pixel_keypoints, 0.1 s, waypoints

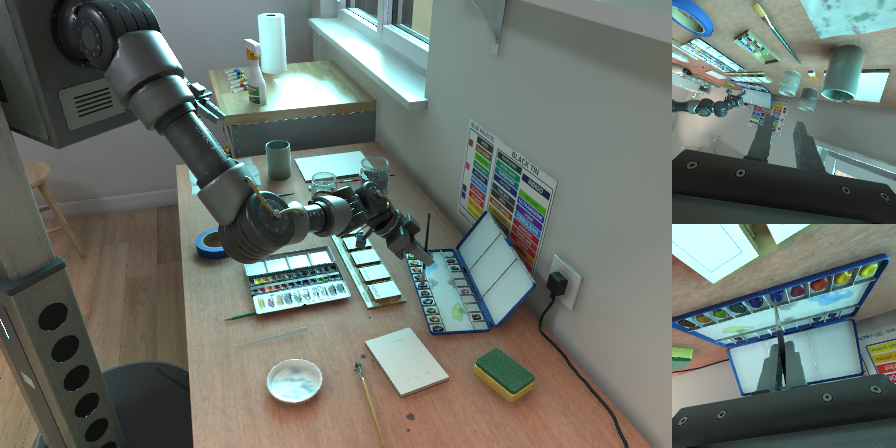R 208 79 1196, 71 59 38, -2 -53 85, 6. L -355 -320 1575, 79 61 -9, 41 -41 82, 26. Base. Camera 786, 0 -85 -53

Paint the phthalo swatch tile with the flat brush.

R554503504589552507589545502 L351306500386337500377343500 B500500500
